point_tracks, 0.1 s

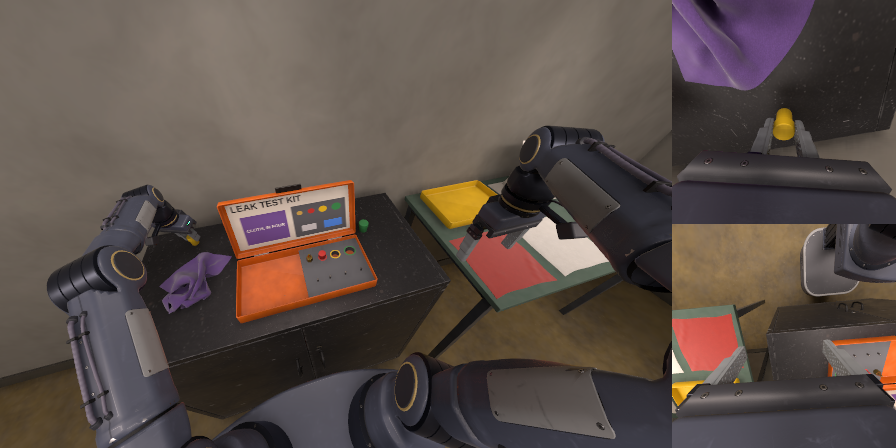R 326 53 487, 0 71 70, -96 20 -20, 110. L -520 47 805, 3 50 86, -99 -7 7, 29. Base. Camera 650, 0 -71 -70
0: (516.6, 205.0, 0.402)
1: (509.1, 241.0, 0.500)
2: (459.7, 254.2, 0.473)
10: (168.0, 218.6, 0.702)
11: (183.9, 235.5, 0.807)
12: (196.8, 236.5, 0.804)
base: (0.000, 0.000, 0.000)

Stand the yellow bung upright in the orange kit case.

0: (516.9, 205.1, 0.402)
1: (509.3, 241.1, 0.499)
2: (459.9, 254.3, 0.473)
10: (164.6, 212.8, 0.677)
11: (182.2, 231.0, 0.782)
12: (194.1, 232.0, 0.779)
